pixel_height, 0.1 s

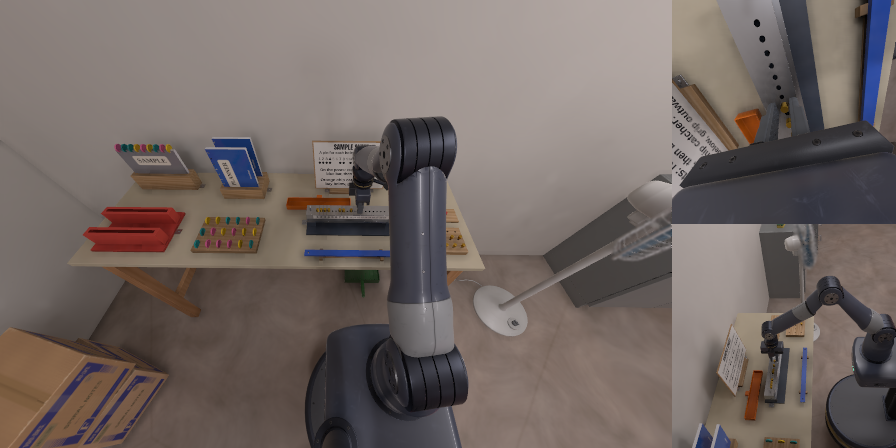R 91 631 569, 0 100 0, -1 0 -100, 18. Base. Head 0 52. Camera 723, 0 79 61, 100 0 0

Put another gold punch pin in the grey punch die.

R360205103500500500506 B500500500 E499500
